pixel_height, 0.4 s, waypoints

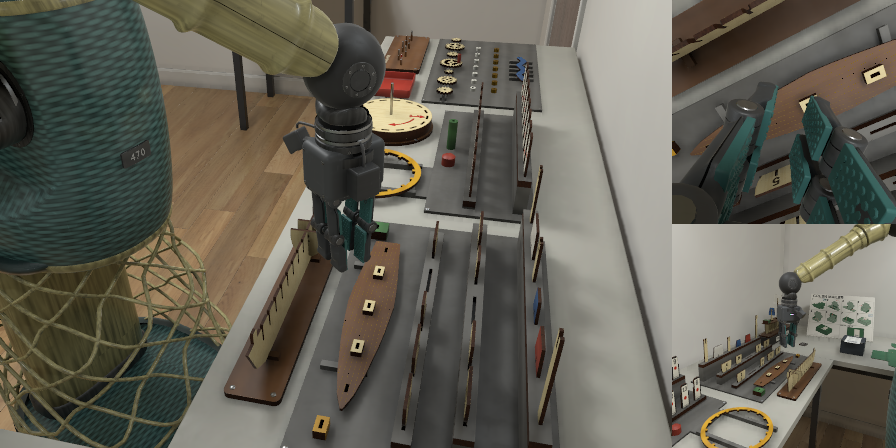R 4 460 632, 0 100 1, 83 0 56, 22. Base. Camera 591, -1 56 83, 100 1 0

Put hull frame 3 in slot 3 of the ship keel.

R380307112499568500500 B500500500
